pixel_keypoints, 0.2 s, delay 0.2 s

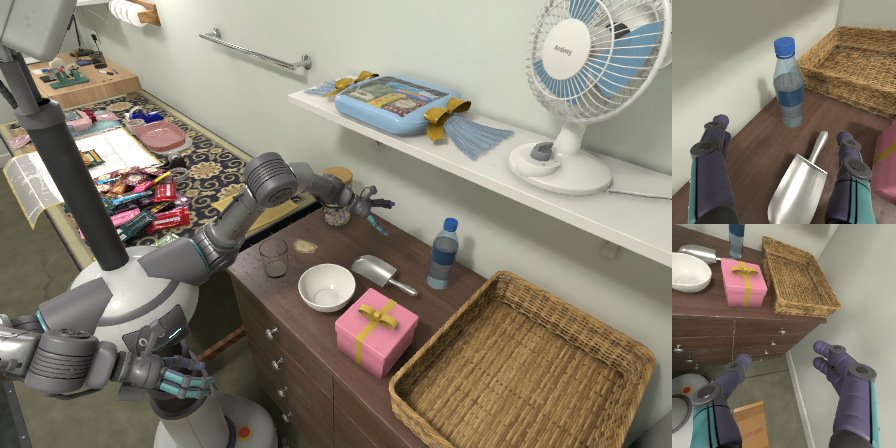R -193 219 545, 81 31 50, 48 12 -87, 51, tips 0 -33 96, 8 29 97, -8 29 97. L 134 -13 967, 87 42 25, -19 76 -63, 83, tips 0 50 96, 8 -49 97, -8 -49 97. Camera 807, 0 -78 -63

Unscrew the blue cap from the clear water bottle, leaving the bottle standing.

R259734513358692463355757479t500503499i500500499m500500499 L534495528580525492578485505
